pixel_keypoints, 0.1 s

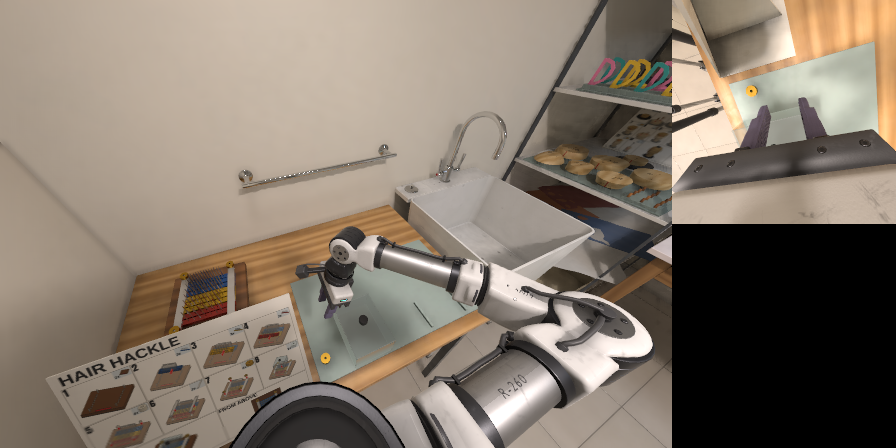R -28 220 603, -24 78 57, -35 -62 70, 40. Base. Camera 1473, 0 -75 -66

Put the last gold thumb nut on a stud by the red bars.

R499577500492635500485606500 B458486499
